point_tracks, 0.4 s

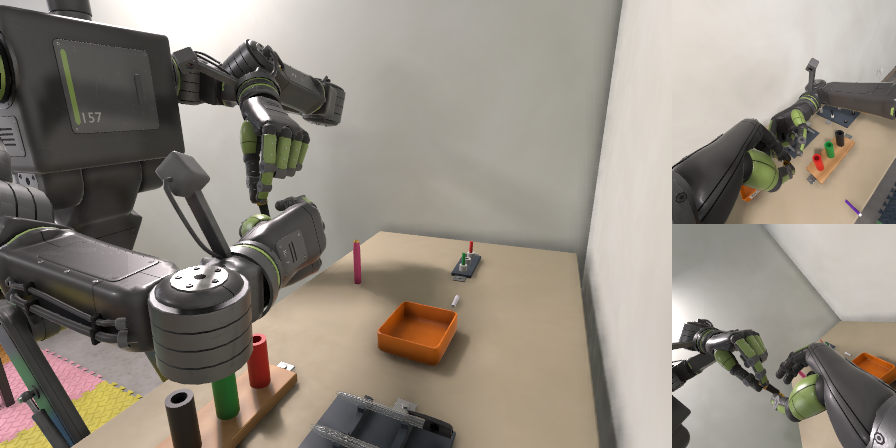R -83 -9 475, -41 -16 90, 89 -31 35, 22, tips 15 29 124, 24 66 125, 6 65 126, -10 40 66, -22 39 60. L -100 -41 499, -10 99 1, -62 -7 78, 0, tips 15 -37 124, 16 -56 125, 6 -45 63, -11 -43 56, -22 -42 51. Base. Camera 1087, -4 -96 -27
0: (299.8, 234.0, 0.367)
1: (252.7, 221.3, 0.467)
2: (284.4, 211.2, 0.482)
3: (0.015, 0.029, 0.124)
4: (0.024, 0.066, 0.125)
5: (0.006, 0.065, 0.126)
6: (-0.010, 0.040, 0.066)
7: (-0.022, 0.039, 0.060)
10: (268.1, 100.8, 0.499)
11: (255.3, 191.8, 0.507)
12: (262.4, 191.9, 0.492)
13: (0.015, -0.037, 0.124)
14: (0.016, -0.056, 0.125)
15: (0.006, -0.045, 0.063)
16: (-0.011, -0.043, 0.056)
17: (-0.022, -0.042, 0.051)
base: (0.000, 0.000, 0.000)

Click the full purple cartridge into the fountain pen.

0: (297.0, 232.3, 0.373)
1: (251.0, 220.1, 0.473)
2: (282.6, 210.1, 0.488)
3: (0.015, 0.028, 0.125)
5: (0.006, 0.066, 0.126)
7: (-0.021, 0.039, 0.060)
10: (268.0, 100.9, 0.499)
11: (255.2, 191.8, 0.507)
12: (262.3, 191.9, 0.492)
13: (0.018, -0.050, 0.120)
14: (0.019, -0.042, 0.120)
16: (-0.011, -0.043, 0.055)
17: (-0.021, -0.041, 0.052)
